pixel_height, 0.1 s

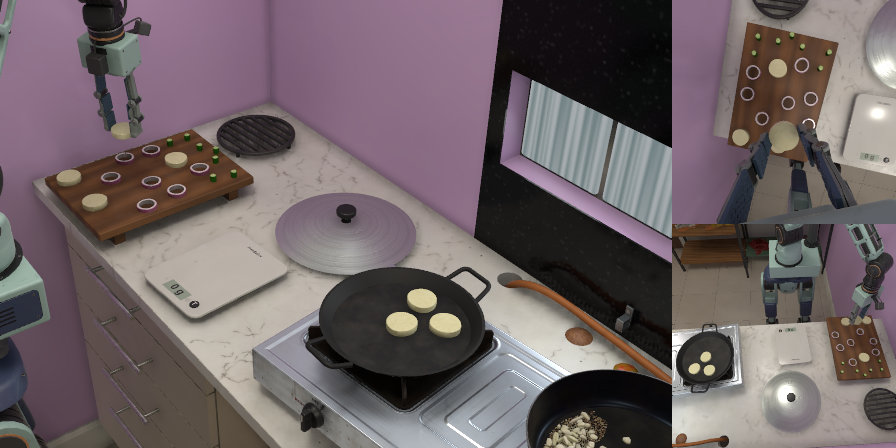R -394 893 1609, 2 100 7, 91 1 -42, 47. Base. Camera 1101, 1 57 82, 100 -2 0

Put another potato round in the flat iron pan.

R138129212500514500499 B500500500
